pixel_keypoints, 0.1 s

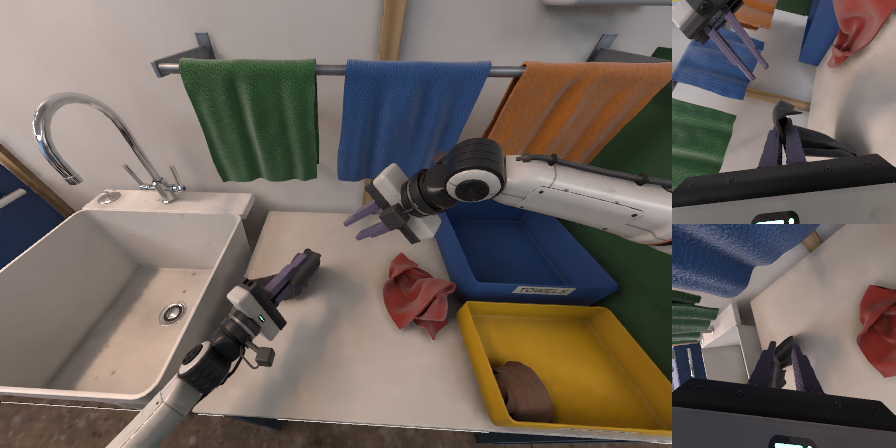R 44 8 491, -49 29 83, 66 74 13, 30. L -77 89 532, 55 -59 59, 32 80 51, 7. Base. Head 0 45. Camera 1358, 0 -71 -71

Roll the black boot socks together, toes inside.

L430614499468561508466547491 B500500500 E501500
